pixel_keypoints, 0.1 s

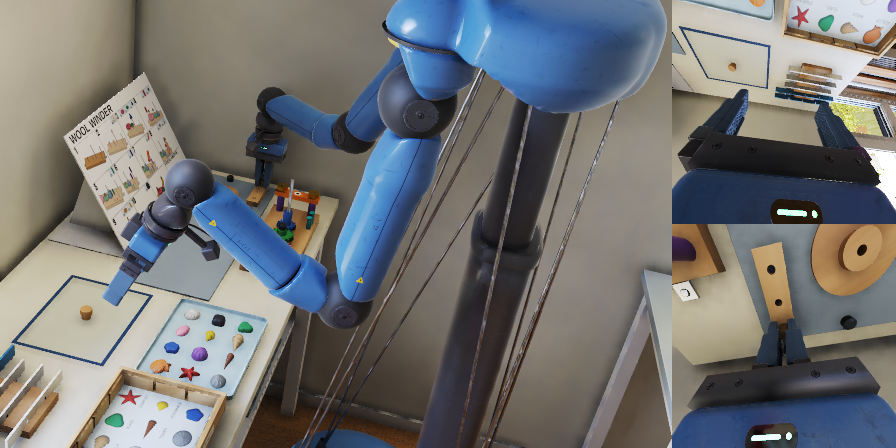R -191 -111 2208, -15 85 50, -97 -24 11, 12. L -343 90 1391, -55 67 50, -20 47 -86, 94. Base. Camera 1071, 15 -85 -50

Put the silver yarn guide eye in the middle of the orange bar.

R432359494431423494423421494 L324507500 B500500500
